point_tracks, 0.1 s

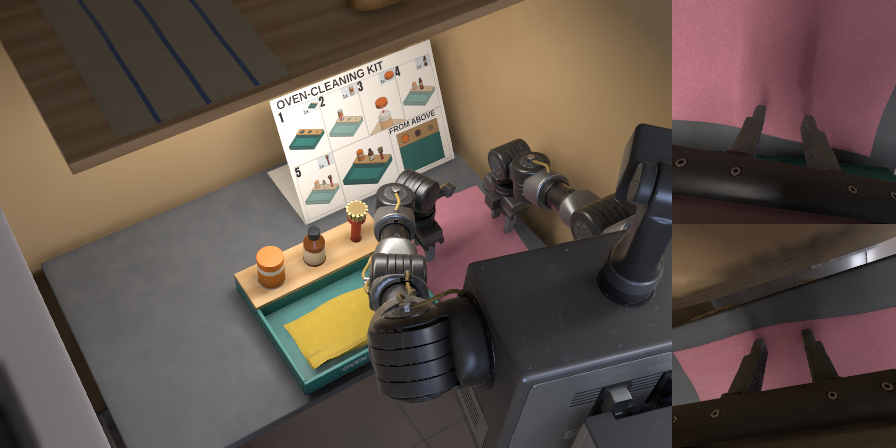R 381 -8 1923, 7 61 79, 45 69 -57, 40. L 194 53 1847, 16 57 80, 45 68 -57, 40. Base. Camera 2306, 1 -64 -77
0: (505.8, 185.6, 1.828)
1: (493.9, 210.6, 1.940)
2: (508.6, 228.4, 1.906)
10: (418.7, 215.6, 1.750)
11: (430.2, 256.7, 1.830)
12: (416.2, 237.6, 1.864)
base: (0.000, 0.000, 0.000)

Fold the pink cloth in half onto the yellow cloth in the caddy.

0: (504.8, 188.1, 1.832)
1: (494.3, 213.9, 1.942)
2: (506.5, 228.8, 1.913)
10: (417.3, 221.7, 1.763)
11: (428.6, 262.1, 1.843)
12: (414.7, 243.0, 1.877)
